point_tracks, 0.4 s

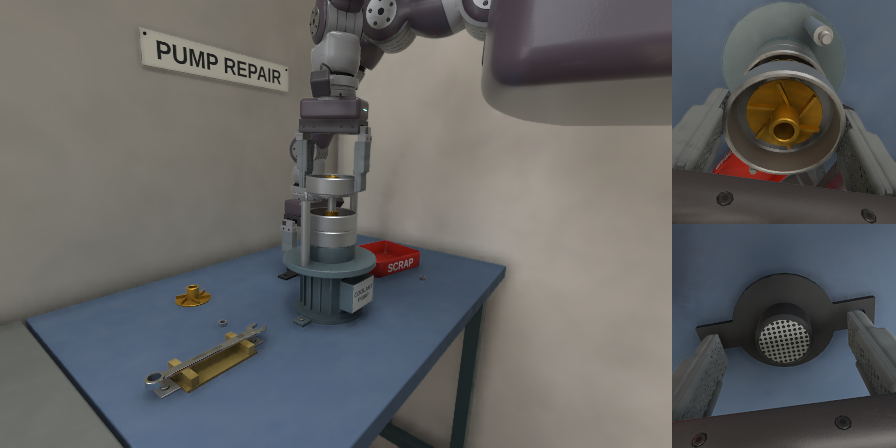R -65 65 761, -4 97 23, -60 16 -78, 94. L -6 -67 545, -3 97 22, -93 -11 36, 82. Base. Camera 276, 3 -97 -23
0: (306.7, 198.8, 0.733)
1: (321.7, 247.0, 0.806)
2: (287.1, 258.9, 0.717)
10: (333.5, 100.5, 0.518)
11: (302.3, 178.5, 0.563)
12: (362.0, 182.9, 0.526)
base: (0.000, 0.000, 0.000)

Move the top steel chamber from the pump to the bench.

0: (309.1, 154.8, 0.694)
1: (318.8, 208.7, 0.774)
2: (295.6, 218.5, 0.670)
10: (333.7, 68.4, 0.474)
11: (303.6, 156.0, 0.515)
12: (360.7, 158.5, 0.486)
